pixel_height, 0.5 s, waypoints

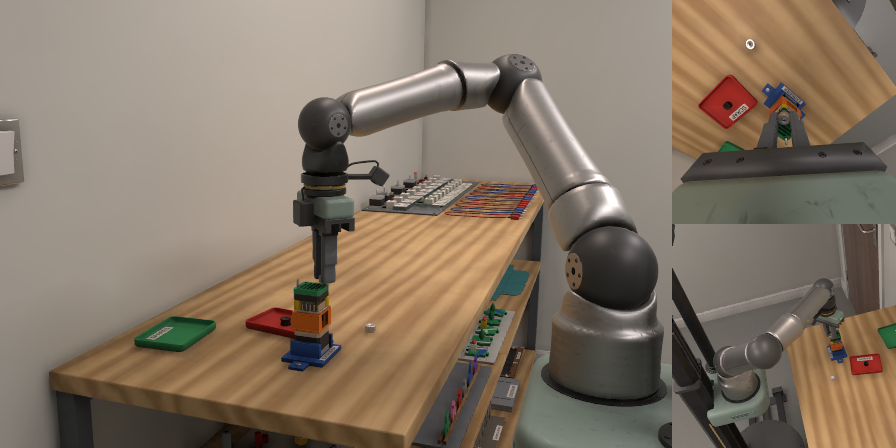R -18 284 1032, 0 100 0, 42 0 -91, 17. Camera 414, 0 20 98, 100 0 0

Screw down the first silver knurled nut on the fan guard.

R324272128500559500483
